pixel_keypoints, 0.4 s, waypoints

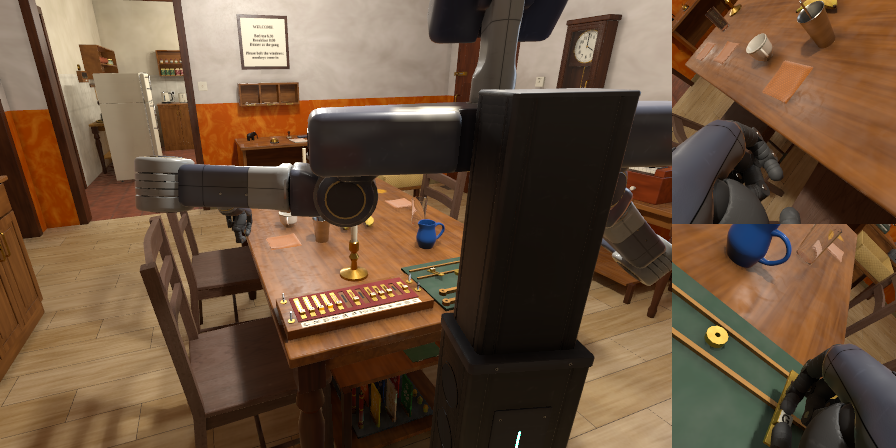R 589 96 1255, 0 92 40, -37 -37 85, 1, tips 18 34 106, 18 56 108, 7 43 67, -9 40 59, -21 39 53. L -266 46 1110, 2 93 36, -8 36 -93, 14, tips 18 -26 107, 17 -67 108, 7 -44 74, -10 -40 66, -21 -39 59. Base. Camera 1375, -1 -93 -36

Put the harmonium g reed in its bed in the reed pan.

R662490469657543471654541464t500508496i502490494m500501496r499502498l500502498 L404464500407525504409520496t500500500i501500500m500500500r500500500l500500500 B500500500
